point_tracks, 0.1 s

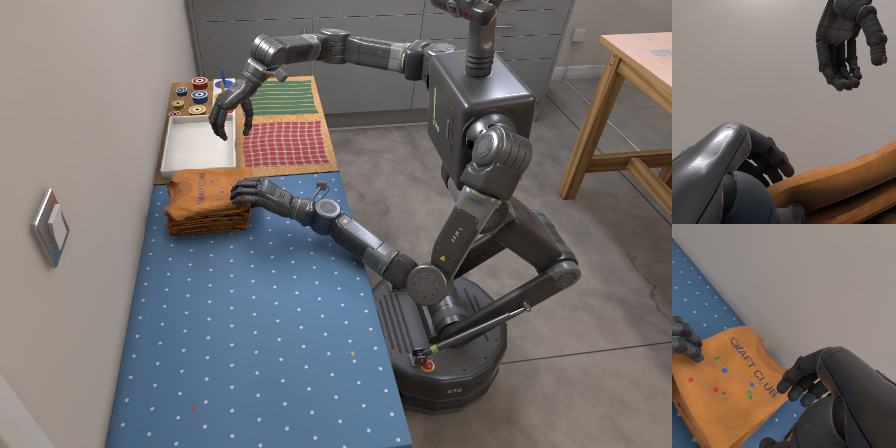R -266 -238 1355, -9 84 54, -82 25 -52, 46, tips 15 16 124, 21 77 125, 4 77 125, -13 78 122, -28 80 109. L -239 -70 1315, -89 13 44, 41 65 64, 27, tips 15 -26 124, 21 -67 125, 4 -67 125, -13 -68 122, -28 -69 110. Base. Camera 1714, 2 -75 -66
0: (232.7, 87.2, 1.291)
1: (245.1, 130.1, 1.373)
2: (221.8, 134.1, 1.338)
3: (0.015, 0.016, 0.124)
4: (0.021, 0.077, 0.125)
5: (0.004, 0.077, 0.125)
6: (-0.013, 0.078, 0.122)
7: (-0.028, 0.080, 0.109)
10: (280.5, 187.7, 1.262)
11: (245.6, 201.7, 1.330)
12: (235.9, 189.1, 1.300)
13: (0.015, -0.026, 0.124)
14: (0.021, -0.067, 0.125)
15: (0.004, -0.067, 0.125)
16: (-0.013, -0.068, 0.122)
17: (-0.028, -0.069, 0.110)
base: (0.000, 0.000, 0.000)

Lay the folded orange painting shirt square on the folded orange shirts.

0: (232.8, 87.1, 1.291)
1: (245.2, 130.1, 1.373)
2: (221.8, 134.1, 1.338)
3: (0.016, 0.015, 0.124)
10: (280.1, 186.8, 1.261)
11: (245.7, 201.5, 1.330)
12: (234.9, 187.5, 1.297)
13: (0.015, -0.022, 0.124)
14: (0.021, -0.072, 0.125)
15: (0.004, -0.072, 0.125)
16: (-0.013, -0.072, 0.122)
17: (-0.028, -0.074, 0.110)
